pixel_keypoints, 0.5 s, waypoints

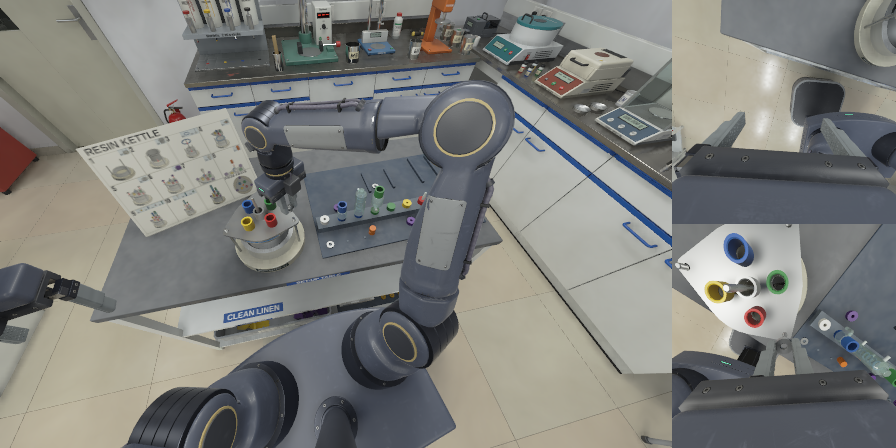R -124 -48 587, 0 57 82, 60 -66 46, 22. L -427 149 350, 0 57 82, 93 -31 22, 110. Base. Head -22 55. Camera 659, 0 -57 -82

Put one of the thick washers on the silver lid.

R448433539454485542458478524 L131604500 B500500500 E502499
